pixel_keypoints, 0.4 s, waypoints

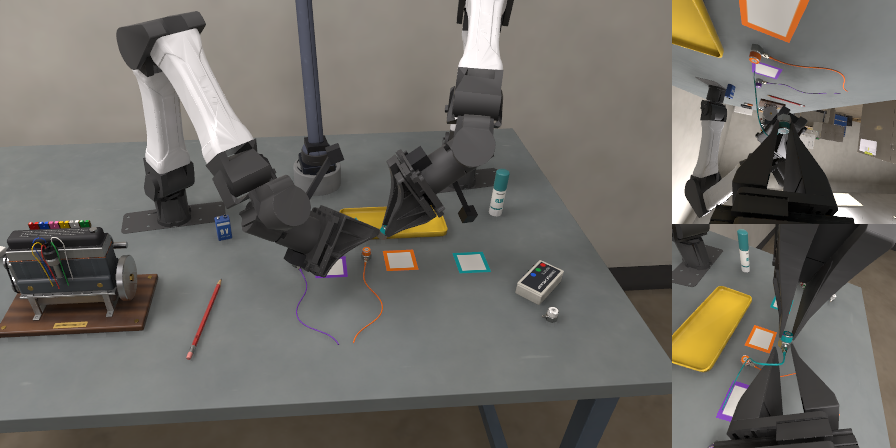R 53 8 911, 84 33 44, 39 20 -90, 18. L 88 6 917, -81 55 20, 22 60 -77, 14. Camera 656, -1 -80 -59

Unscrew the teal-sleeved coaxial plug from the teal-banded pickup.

R468466499528502497536509502 L616441500555511504551498496
